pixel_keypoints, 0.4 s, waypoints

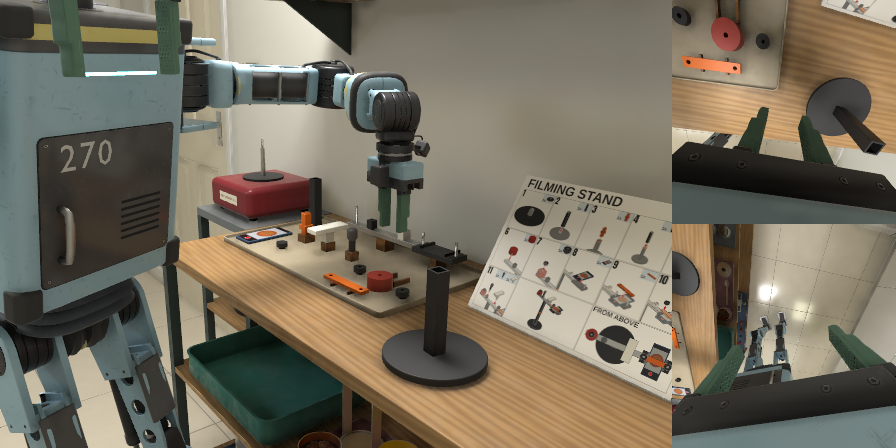R -208 -159 570, 0 96 27, -48 24 -85, 110. L 108 -2 1094, 0 96 27, 54 23 -81, 40. Base. Camera 498, 0 -96 -27

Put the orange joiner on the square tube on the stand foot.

R277102501337260500233260500 L526395623533482625518474616 B500500500
